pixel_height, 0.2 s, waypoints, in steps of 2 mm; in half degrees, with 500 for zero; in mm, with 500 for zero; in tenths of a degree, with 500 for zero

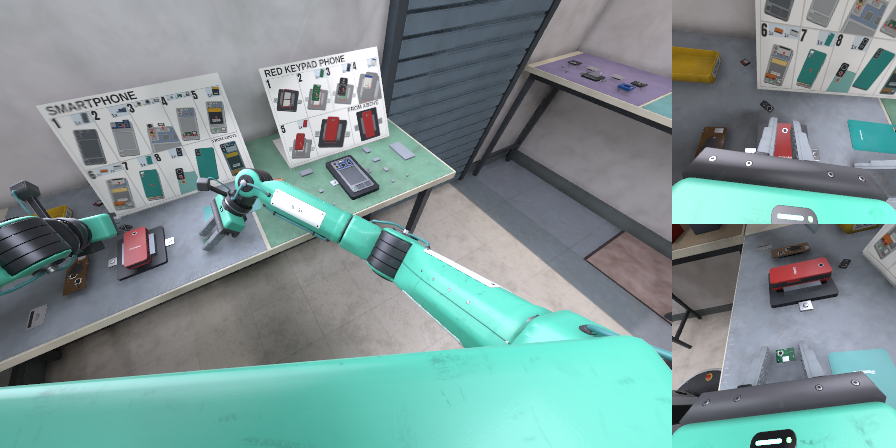R -343 530 361, -70 60 -38, -47 0 88, 42. L -525 446 345, -28 65 71, 93 0 36, 20. Base. Camera 1388, 0 79 61, 100 0 0

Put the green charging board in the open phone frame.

R205238429500500500497 L110223471 B500500500
